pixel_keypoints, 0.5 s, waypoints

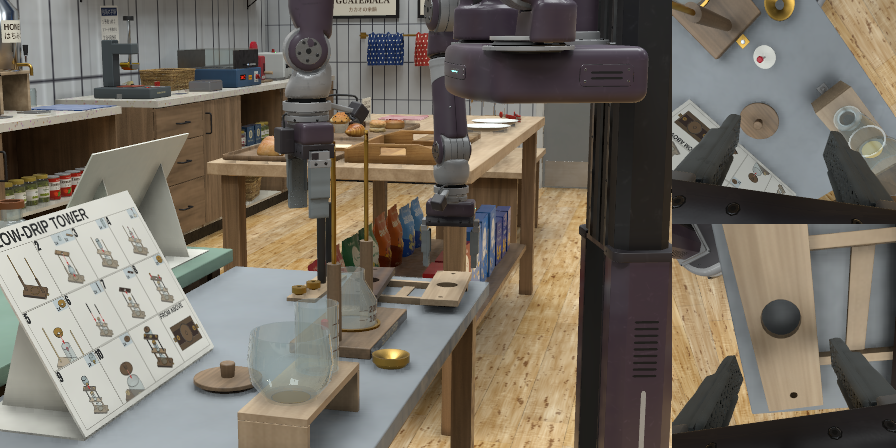R 230 73 2141, 0 98 18, -98 -3 20, 84. L -41 -28 1559, 1 98 19, 36 18 -92, 80. Base. Camera 527, -1 -98 -18

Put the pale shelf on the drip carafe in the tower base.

R614477501639566501588562502 L479400429504538433457522425 B500500500
